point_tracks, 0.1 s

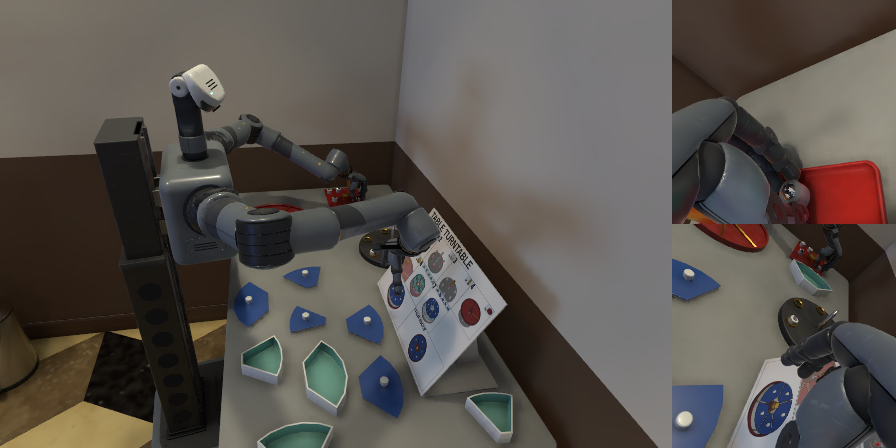R 146 130 1089, -2 87 50, -9 -50 86, 96, tips 17 -13 122, 29 106 123, 6 107 125, -18 107 121. L 93 -114 1804, 0 85 53, -78 34 -53, 18, tips 17 -27 124, 25 -61 126, 6 -61 125, -13 -40 66. Base. Camera 841, 2 -86 -51
0: (396.5, 233.9, 1.029)
1: (396.9, 288.2, 1.039)
2: (387.6, 260.8, 1.139)
3: (0.017, -0.013, 0.122)
4: (0.029, 0.106, 0.123)
5: (0.006, 0.107, 0.125)
6: (-0.018, 0.107, 0.121)
10: (357.8, 170.5, 1.740)
11: (353.6, 197.6, 1.794)
12: (360.3, 194.9, 1.814)
13: (0.017, -0.027, 0.124)
14: (0.025, -0.061, 0.126)
15: (0.006, -0.061, 0.125)
16: (-0.013, -0.040, 0.066)
base: (0.000, 0.000, 0.000)

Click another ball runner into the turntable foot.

0: (396.5, 234.0, 1.029)
1: (396.9, 288.2, 1.039)
2: (387.7, 260.8, 1.139)
4: (0.029, 0.106, 0.124)
10: (357.8, 170.5, 1.740)
11: (353.9, 197.6, 1.795)
12: (360.1, 195.0, 1.814)
13: (0.017, -0.026, 0.124)
14: (0.025, -0.060, 0.125)
15: (0.006, -0.055, 0.125)
16: (-0.013, -0.041, 0.066)
